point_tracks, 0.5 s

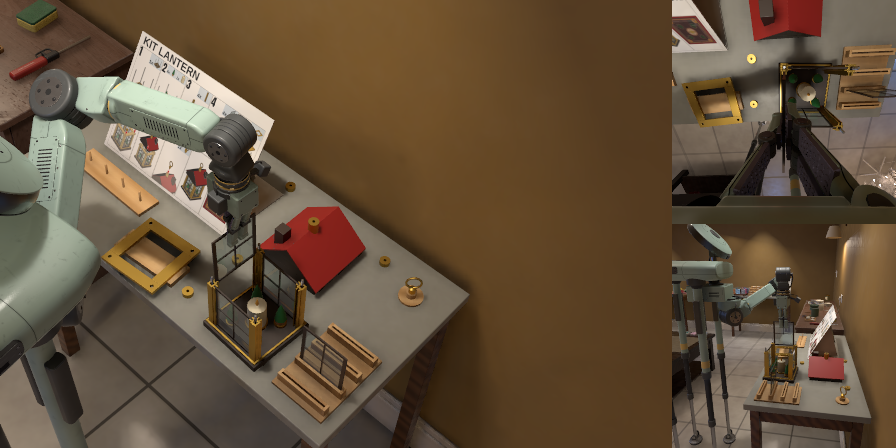R -192 17 1628, -6 64 77, 72 56 -41, 2. Base. Camera 1504, 8 -65 -75
0: (231.7, 189.6, 1.536)
1: (229.9, 228.8, 1.633)
2: (237.8, 235.3, 1.623)
base: (0.000, 0.000, 0.000)

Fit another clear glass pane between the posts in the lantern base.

0: (234.9, 194.7, 1.552)
1: (232.0, 234.3, 1.646)
2: (239.0, 240.2, 1.638)
